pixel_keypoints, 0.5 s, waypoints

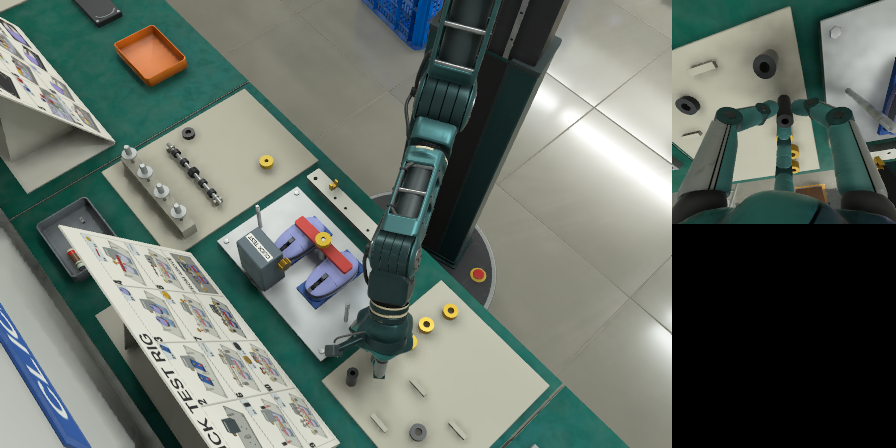R 74 222 1041, -3 50 86, 8 -86 51, 19, tips 0 -17 153, 16 9 153, -15 9 153. Base. Camera 1051, 3 -50 -86

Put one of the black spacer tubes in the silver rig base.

R548652500540697505541681495t500512495i487493494m513492493 B500500500
